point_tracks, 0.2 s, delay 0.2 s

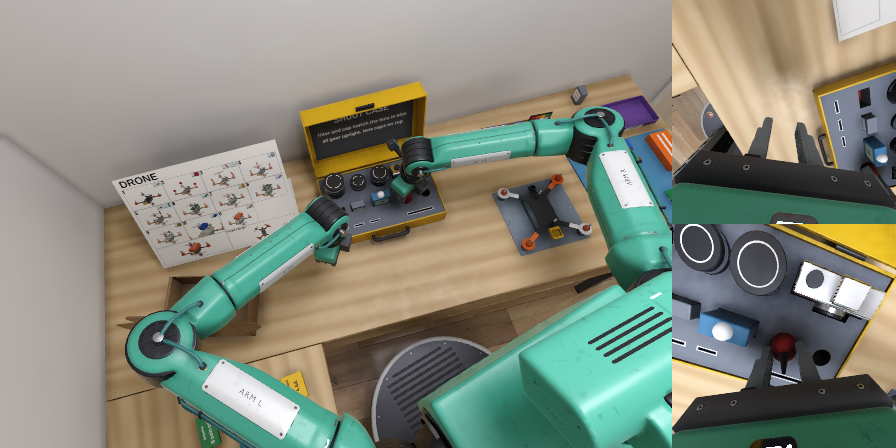R 200 -84 1143, 4 36 93, 72 -66 23, 31. L -3 73 1005, 8 40 91, 27 -89 37, 32. Base. Camera 1097, -8 -40 -91
0: (411.5, 173.1, 1.031)
1: (399.4, 199.1, 1.137)
2: (411.7, 187.5, 1.148)
10: (329.5, 234.0, 0.896)
11: (336.7, 242.8, 1.015)
12: (331.0, 261.8, 0.996)
base: (0.000, 0.000, 0.000)

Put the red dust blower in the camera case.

0: (411.2, 174.7, 1.038)
1: (402.9, 196.8, 1.147)
2: (407.7, 192.3, 1.152)
